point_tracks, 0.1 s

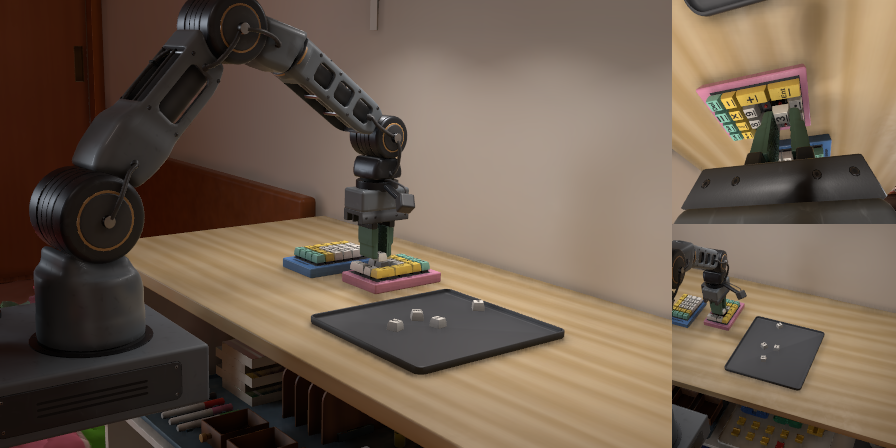R 66 41 1479, -2 98 20, -83 10 -55, 17. Base. Camera 407, 2 -98 -21
0: (376.3, 176.4, 1.456)
1: (383.2, 246.6, 1.489)
2: (365.6, 249.1, 1.469)
base: (0.000, 0.000, 0.000)

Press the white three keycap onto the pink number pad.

0: (377.0, 178.2, 1.458)
1: (383.3, 248.2, 1.492)
2: (367.4, 250.6, 1.473)
